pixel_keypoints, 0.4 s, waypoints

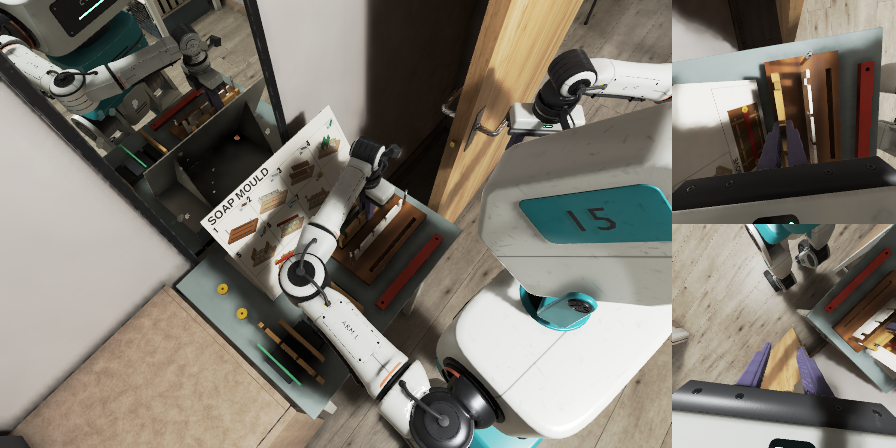R 418 -139 915, 6 46 89, -99 -7 10, 48. L 81 -30 1069, 6 45 89, 76 56 -33, 9. Base. Camera 1856, -5 -46 -89

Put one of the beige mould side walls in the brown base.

L530449507531487508526481505 B499500500
